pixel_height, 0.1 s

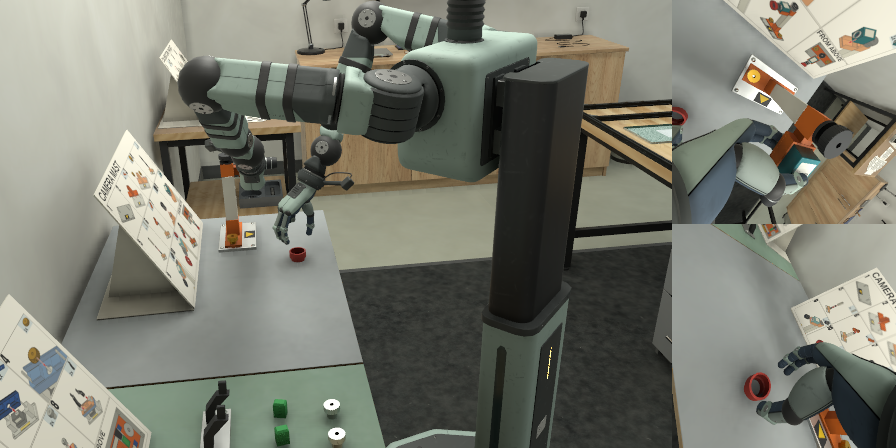R -107 650 1356, 1 100 2, -82 1 -57, 49, tips 13 9 104, 20 71 105, 5 71 105, -8 33 55. L -217 526 1477, -4 -1 100, 3 -100 -1, 33, tips 12 -15 104, 20 -60 106, 5 -60 105, -8 -37 47. Base. Camera 710, -1 42 91, 100 3 0

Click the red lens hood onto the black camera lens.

R296236055499500500501t500500500i500500500m500500500r500500500 L249165185500500500485t503466488i498520494m500518492r500500500 B500500500
